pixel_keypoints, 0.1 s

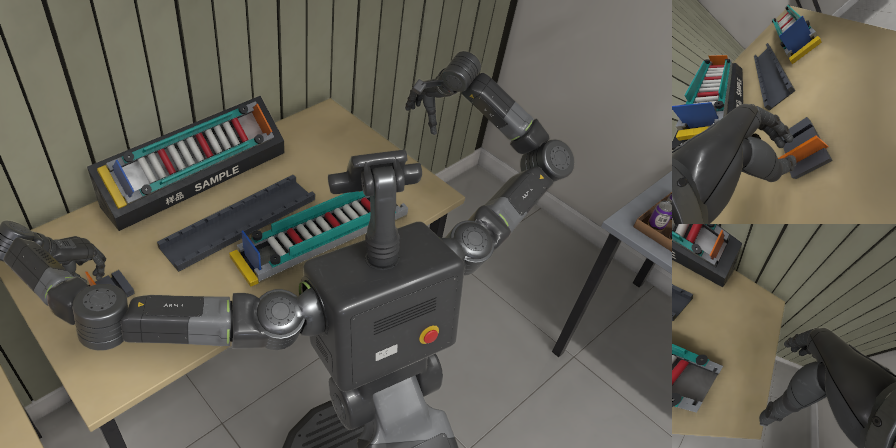R 226 -280 1681, -3 70 71, -45 -64 62, 96, tips 15 -12 123, 21 106 124, 4 106 125, -13 107 122, -28 104 102. L -581 127 1506, 2 67 74, -77 49 -42, 18, tips 14 -30 124, 24 -63 125, 6 -64 125, -10 -40 66, -22 -40 59. Base. Camera 1260, 3 -70 -71

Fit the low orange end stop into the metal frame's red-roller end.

Rt500500500 L240530501249584502261573500t500499500i499500500m500500500r500500500l500500500
